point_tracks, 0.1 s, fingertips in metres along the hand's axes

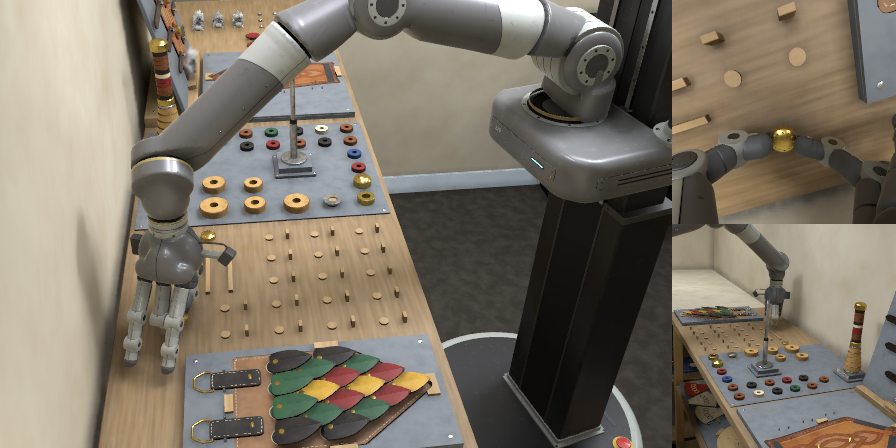R -259 154 1223, -3 84 55, -22 53 -82, 20, tips 0 -23 158, 30 116 164, 0 20 160, -30 116 164. Base. Camera 861, 2 -81 -59
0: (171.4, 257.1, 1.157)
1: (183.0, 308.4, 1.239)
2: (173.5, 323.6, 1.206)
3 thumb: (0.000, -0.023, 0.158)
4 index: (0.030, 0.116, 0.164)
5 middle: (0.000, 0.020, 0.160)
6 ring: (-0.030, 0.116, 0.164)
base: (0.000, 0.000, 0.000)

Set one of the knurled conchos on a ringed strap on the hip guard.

0: (174.1, 246.7, 1.134)
1: (183.9, 302.4, 1.209)
2: (177.9, 312.0, 1.189)
3 thumb: (0.000, -0.021, 0.157)
4 index: (0.030, 0.115, 0.165)
5 middle: (0.000, 0.017, 0.159)
